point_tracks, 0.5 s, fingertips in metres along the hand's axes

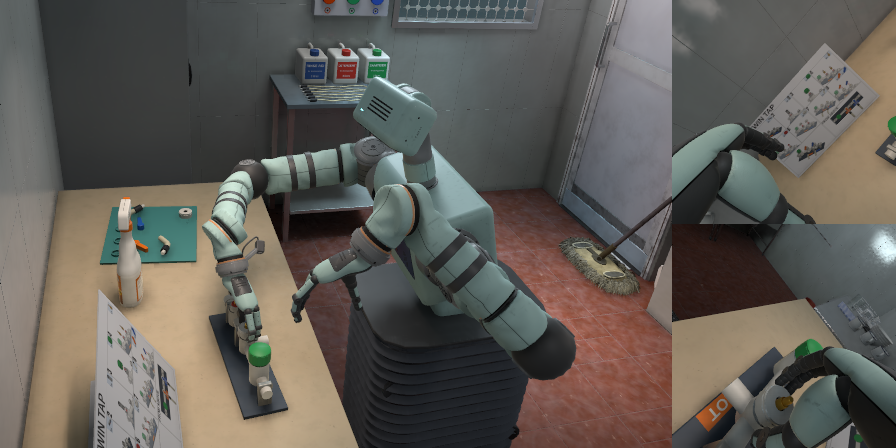R -181 211 1367, -8 86 51, 45 49 -75, 46, tips 13 10 105, 20 68 105, 6 69 105. L -12 132 1052, -7 86 51, 96 -8 28, 81, tips 13 10 103, 18 -89 104, 3 -90 105. Base. Camera 973, 8 -86 -50
0: (246.7, 278.9, 1.306)
1: (240.3, 317.5, 1.392)
2: (251.8, 336.9, 1.343)
3 thumb: (0.013, 0.010, 0.105)
4 index: (0.020, 0.068, 0.105)
5 middle: (0.006, 0.069, 0.105)
10: (332.7, 242.9, 0.992)
11: (357.7, 304.1, 1.066)
12: (295.8, 311.4, 1.038)
13 thumb: (0.013, 0.010, 0.103)
14 index: (0.018, -0.089, 0.104)
15 middle: (0.003, -0.090, 0.105)
base: (0.000, 0.000, 0.000)

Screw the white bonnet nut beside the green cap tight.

0: (246.7, 279.1, 1.305)
1: (233.2, 324.7, 1.370)
2: (259.2, 330.1, 1.362)
3 thumb: (0.013, 0.017, 0.105)
4 index: (0.020, 0.063, 0.105)
5 middle: (0.006, 0.064, 0.105)
10: (332.9, 243.1, 0.991)
11: (357.9, 304.4, 1.066)
12: (295.9, 311.7, 1.038)
